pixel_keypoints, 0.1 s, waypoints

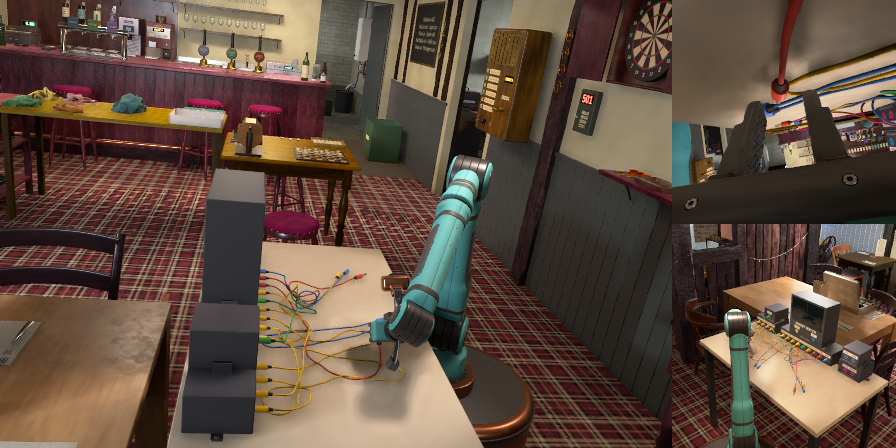R 117 293 1496, -24 30 92, -97 -4 -24, 31. Camera 767, 12 -94 -32

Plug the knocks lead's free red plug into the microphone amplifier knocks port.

R558662502552669503533669503
